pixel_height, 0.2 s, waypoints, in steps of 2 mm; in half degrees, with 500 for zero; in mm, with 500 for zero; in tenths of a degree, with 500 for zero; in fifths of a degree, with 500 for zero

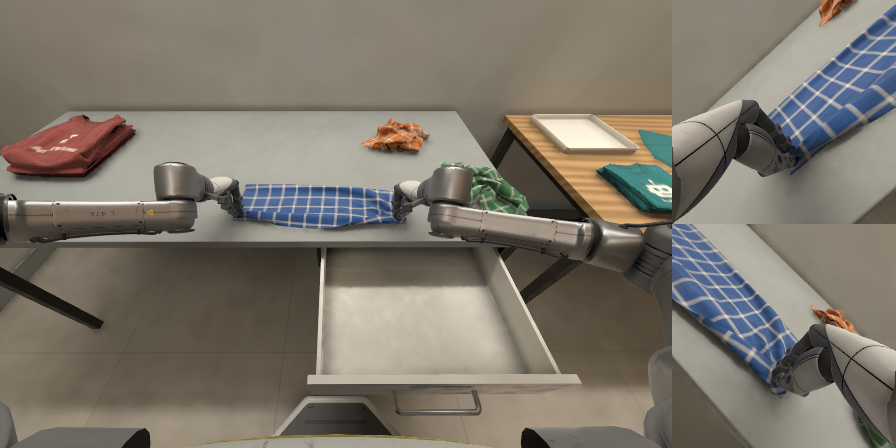R 187 539 507, -1 100 5, -28 -5 96, 0, tips 18 47 134, 26 56 136, 6 55 135, -12 55 131. L -298 540 526, 1 100 5, -17 5 -98, 0, tips 17 -39 135, 25 -56 136, 7 -56 136, -11 -54 132. Base. Head 0 49. Camera 1364, 0 75 66, 100 0 0

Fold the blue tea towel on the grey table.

R399214413500500500532t496476500i500517499m500519500r500523500 L235210412500500500534t497517499i500478499m499481499r500479500 B500500500 E500500
